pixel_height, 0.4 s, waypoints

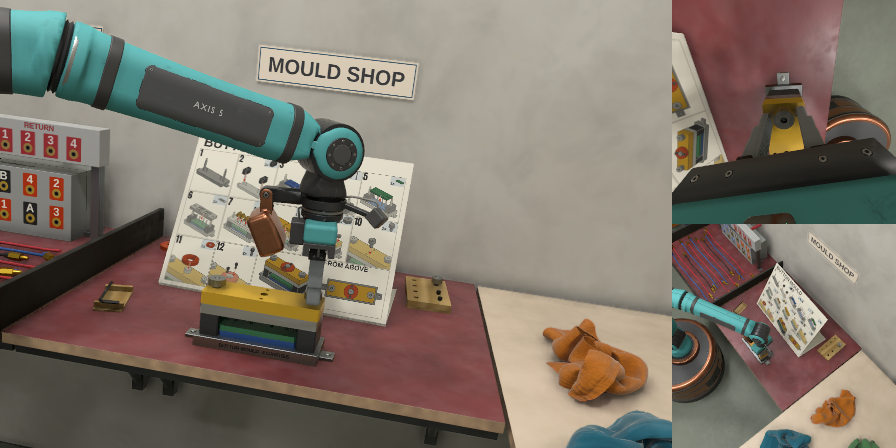R 4 337 892, 0 100 0, 2 0 -100, 35. Base. Camera 444, 3 24 97, 99 -11 0

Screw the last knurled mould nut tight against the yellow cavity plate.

R313290108500478500500 B500500500
